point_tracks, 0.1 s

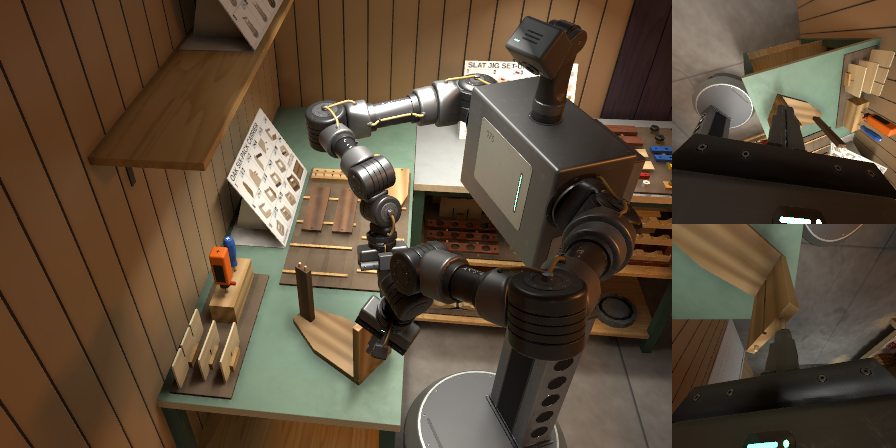R 114 163 1375, 7 95 31, 99 -11 10, 0. L 76 251 1180, -23 63 75, -81 -55 21, 0. Base. Camera 1264, -3 -76 -65
0: (381.3, 244.7, 1.337)
1: (379.5, 293.2, 1.374)
2: (387.9, 292.1, 1.376)
10: (390.6, 317.5, 1.090)
11: (368.6, 344.8, 1.182)
12: (376.8, 350.7, 1.177)
base: (0.000, 0.000, 0.000)

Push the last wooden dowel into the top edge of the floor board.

0: (380.9, 251.4, 1.349)
1: (379.3, 299.1, 1.387)
2: (387.7, 298.0, 1.389)
10: (390.1, 318.3, 1.090)
11: (367.1, 344.7, 1.182)
12: (377.4, 352.1, 1.177)
base: (0.000, 0.000, 0.001)
